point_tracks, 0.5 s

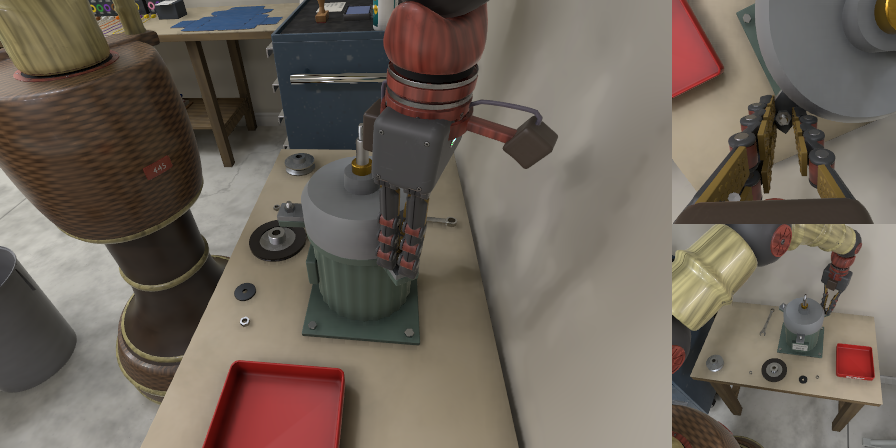R 75 29 402, 3 70 72, 49 -64 60, 16. Camera 1191, -6 -75 -66
0: (416.5, 160.6, 0.316)
1: (396.1, 260.3, 0.391)
2: (408.3, 238.2, 0.413)

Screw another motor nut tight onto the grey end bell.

0: (418.2, 156.0, 0.312)
1: (402.7, 260.5, 0.384)
2: (403.8, 233.3, 0.411)
